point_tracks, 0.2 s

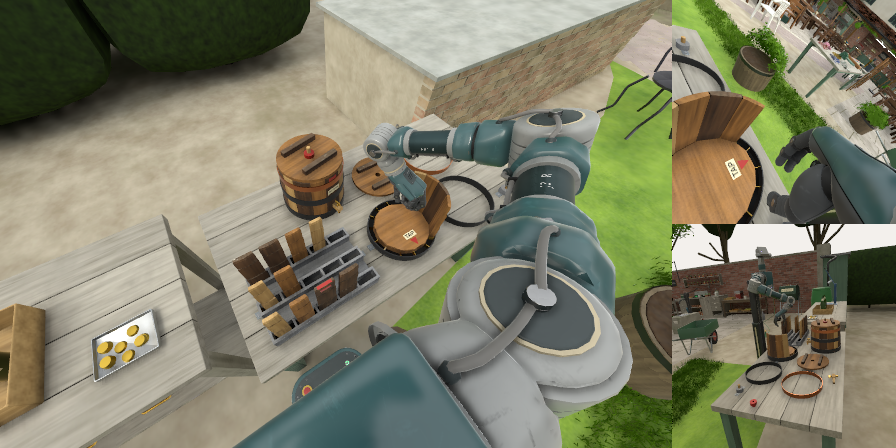R 215 -67 738, 2 54 84, 88 40 -27, 32, tips 15 23 125, 24 70 126, 6 70 126, -10 40 65, -22 40 58. Base. Head -31 58. Camera 835, 0 -53 -85
0: (415.2, 173.4, 0.637)
1: (396.8, 198.0, 0.745)
2: (413.0, 204.3, 0.731)
3: (0.015, 0.023, 0.125)
4: (0.024, 0.070, 0.126)
5: (0.006, 0.070, 0.126)
6: (-0.010, 0.040, 0.065)
7: (-0.022, 0.040, 0.058)
base: (0.000, 0.000, 0.000)
head: (-0.548, 1.008)

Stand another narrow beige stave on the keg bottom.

0: (391.0, 177.1, 0.631)
1: (376.5, 200.7, 0.741)
2: (391.4, 208.6, 0.724)
4: (0.024, 0.071, 0.126)
6: (-0.010, 0.041, 0.065)
7: (-0.021, 0.039, 0.060)
